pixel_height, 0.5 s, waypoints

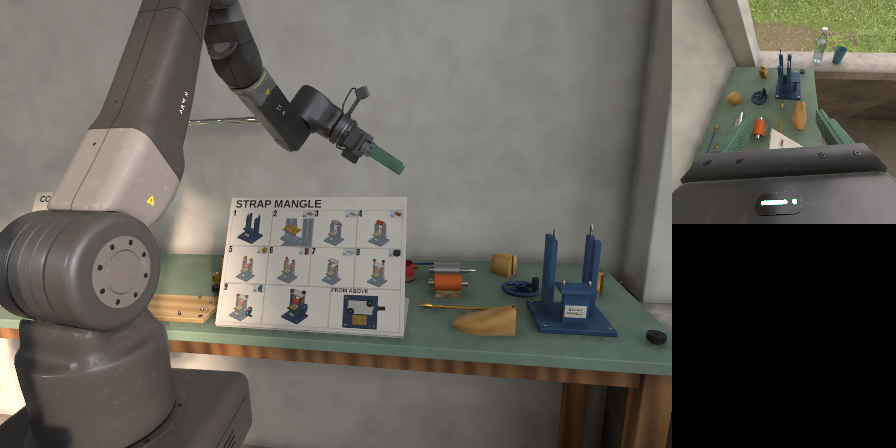R 124 120 931, 81 57 -12, -11 -5 -99, 90. Base. Camera 458, -1 25 97, 100 5 0

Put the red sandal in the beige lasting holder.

R396165337500500500500 B609582500
